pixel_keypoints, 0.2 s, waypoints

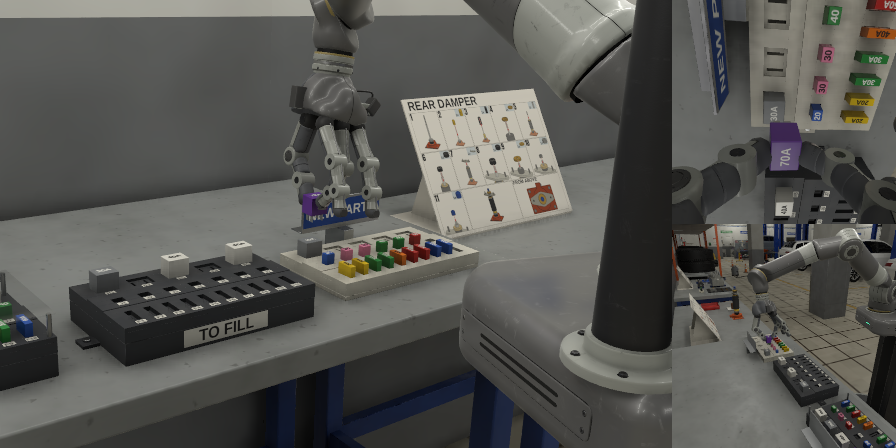R -31 -46 1296, -14 98 14, 63 20 -75, 16, tips 0 -20 174, 30 95 176, 0 19 177, -30 95 176. Camera 1317, 4 -96 -29

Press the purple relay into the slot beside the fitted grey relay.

R463336475447458470456461479t500533481i500500500m500451469r500500500
